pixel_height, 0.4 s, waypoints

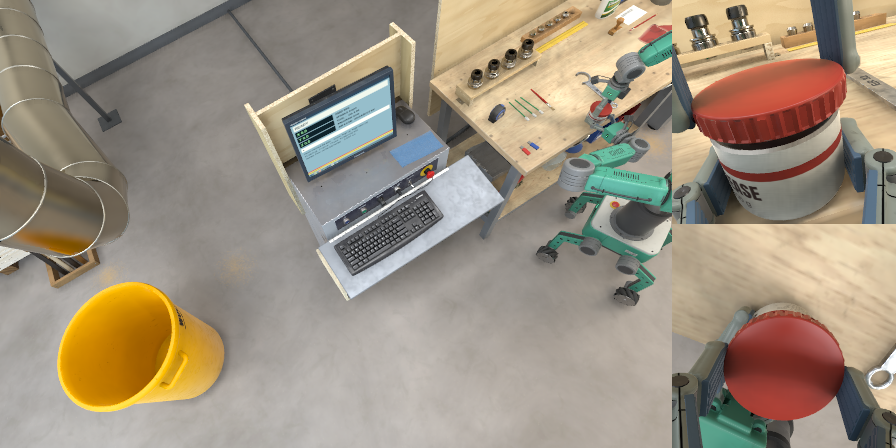R 912 1387 1123, -1 100 0, 73 1 68, 75. L 911 1437 1123, -38 9 92, 93 -1 38, 69. Base. Camera 1545, -13 89 43, 99 14 0

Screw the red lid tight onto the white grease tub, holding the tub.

R601106158500501500488 L595114108500500500491 B500500500
